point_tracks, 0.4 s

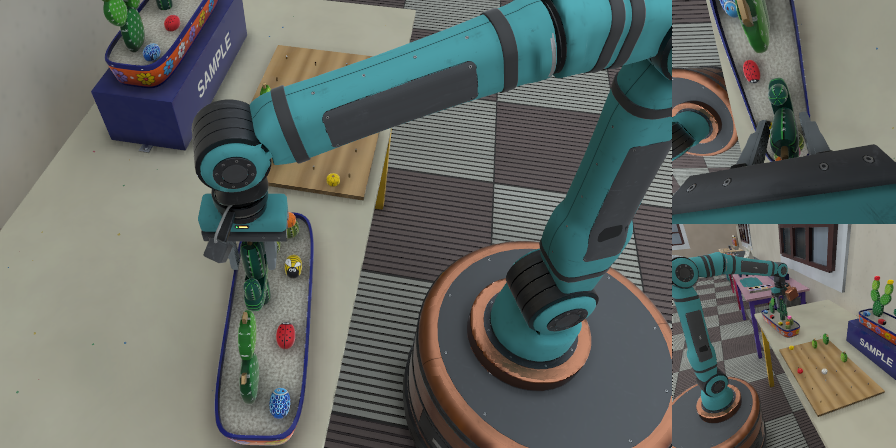R -121 52 812, 0 63 78, -100 0 0, 43. Camera 1583, 0 -62 -78
0: (241.6, 204.7, 0.719)
1: (273.7, 258.8, 0.812)
2: (230.8, 258.7, 0.812)

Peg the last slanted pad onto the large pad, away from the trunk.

0: (239.4, 194.2, 0.704)
1: (272.4, 250.6, 0.797)
2: (228.6, 250.5, 0.797)
